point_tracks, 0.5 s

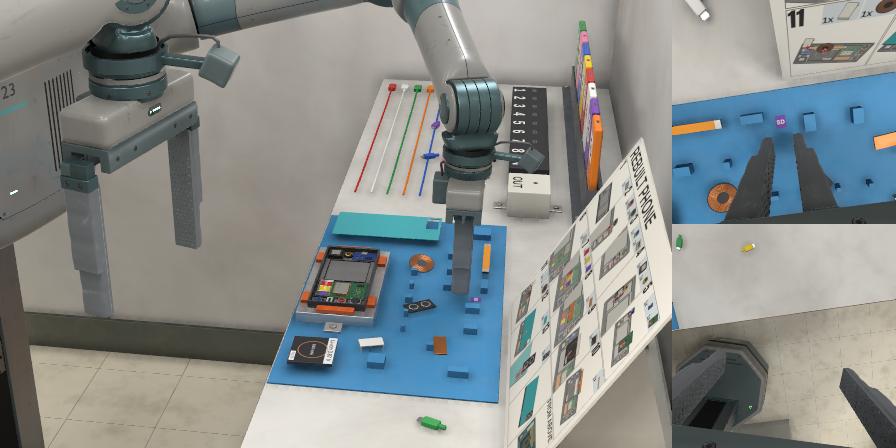R -171 37 961, 1 90 44, -43 40 -81, 128. L 176 79 1511, 0 90 44, -16 44 -88, 22. Base. Camera 768, -1 -90 -44
0: (132.8, 139.6, 0.908)
1: (189.6, 231.0, 1.021)
2: (93.9, 302.3, 0.901)
10: (464.8, 201.9, 1.458)
11: (459.2, 286.2, 1.493)
12: (461.0, 271.9, 1.530)
base: (0.000, 0.000, 0.000)

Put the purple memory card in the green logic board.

0: (132.8, 139.3, 0.908)
1: (189.5, 230.7, 1.021)
2: (93.9, 302.0, 0.901)
10: (463.8, 205.6, 1.461)
11: (459.3, 289.7, 1.496)
12: (461.1, 275.3, 1.533)
